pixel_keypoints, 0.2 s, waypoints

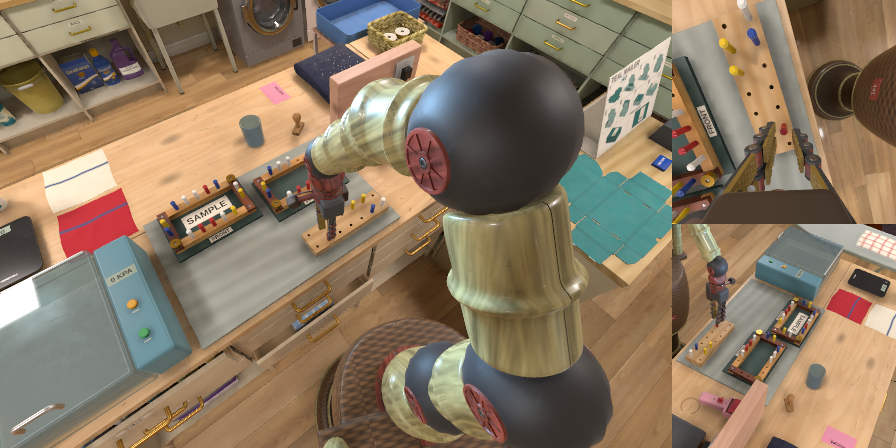R -20 12 852, 0 50 86, 37 80 -47, 26. Camera 841, 0 -51 -86

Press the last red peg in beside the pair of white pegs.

R491469504
